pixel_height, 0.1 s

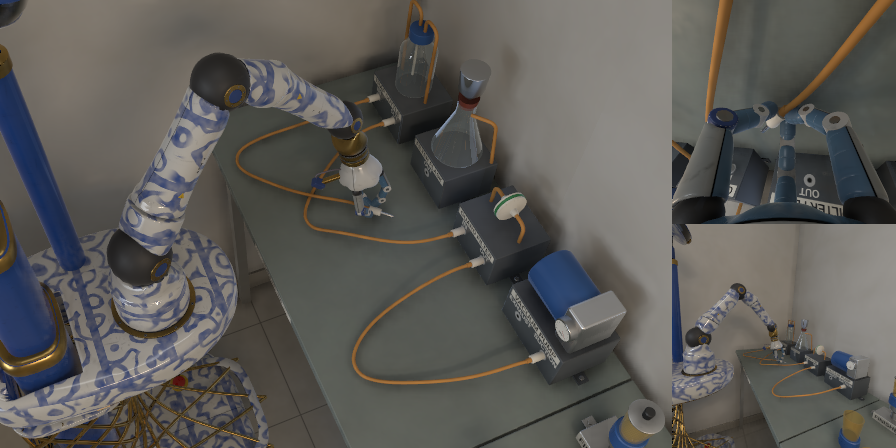R 131 1412 1038, 27 95 -12, 29 3 96, 7, tips 0 -16 145, 6 6 142, -5 8 143. Base. Camera 1440, 3 82 57, 100 -4 0

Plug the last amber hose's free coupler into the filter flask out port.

R370199052505499500498t500522488i483487486m517485485 B500500500
